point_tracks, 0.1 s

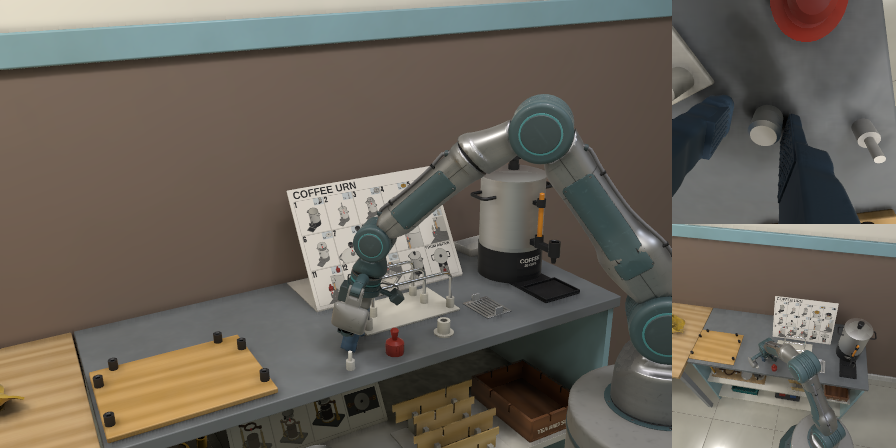R 29 253 1430, -20 90 39, -28 34 -90, 46. Base. Camera 1550, -4 -94 -33
0: (360.8, 294.0, 1.383)
1: (352.8, 335.1, 1.460)
2: (344.7, 350.6, 1.401)
base: (0.000, 0.000, 0.000)

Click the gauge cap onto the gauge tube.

0: (360.9, 293.7, 1.386)
1: (350.6, 339.4, 1.445)
2: (347.4, 345.5, 1.421)
